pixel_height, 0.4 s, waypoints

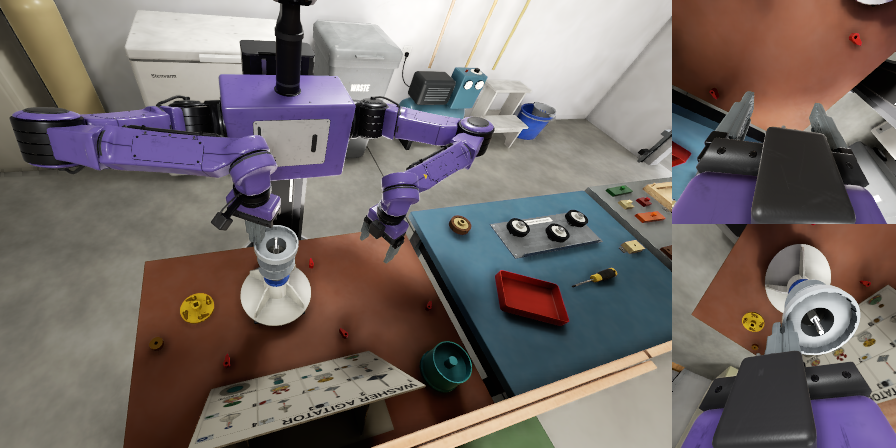R -97 559 425, 1 100 0, 96 -1 -29, 4. L 206 646 489, 0 100 -1, -66 1 75, 81. Base. Camera 829, 11 75 65, 99 -15 0

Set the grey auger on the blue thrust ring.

R257242238500500500496 L376245182 B500500500
